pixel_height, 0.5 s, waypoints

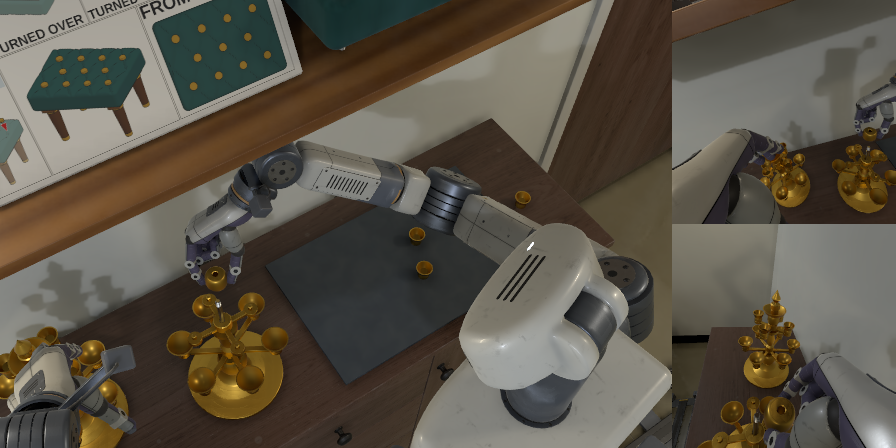R -181 1029 602, 2 90 -44, -100 0 -5, 18, tips 15 24 124, 16 68 125, 7 45 62, -10 42 56, -22 42 51. L -269 830 335, 25 94 23, 68 0 -73, 96, tips 15 12 123, 21 -106 124, 4 -106 125, -13 -107 122, -28 -104 102. Base. Camera 1351, 1 83 56, 100 -1 0

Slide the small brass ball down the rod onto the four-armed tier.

R214288319503500498485t502522494i503478493m500500500r500500501l501500501 L096388521 B500500500
